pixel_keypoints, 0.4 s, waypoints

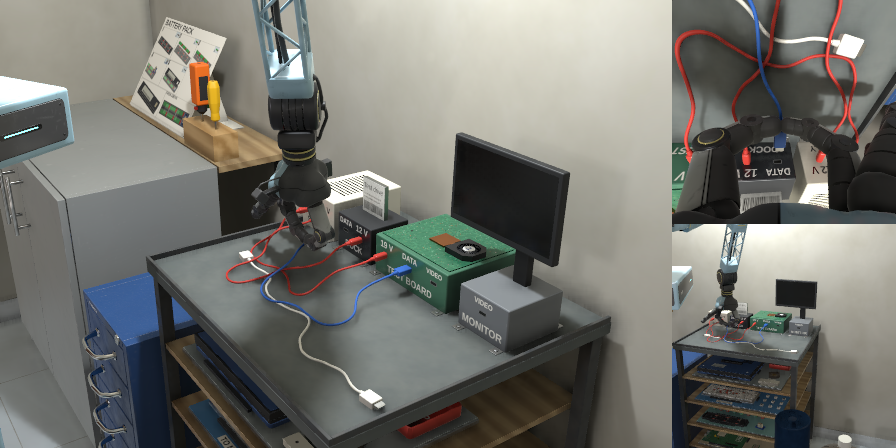R -56 31 1475, 5 83 55, -60 -42 68, 0, tips 0 -14 158, 30 126 155, 0 5 161, -30 126 156. Base. Camera 676, 0 -91 -41

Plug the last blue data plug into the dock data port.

R480433515480524505473515508t500511494i500500501m500483489r500500500 B500500500
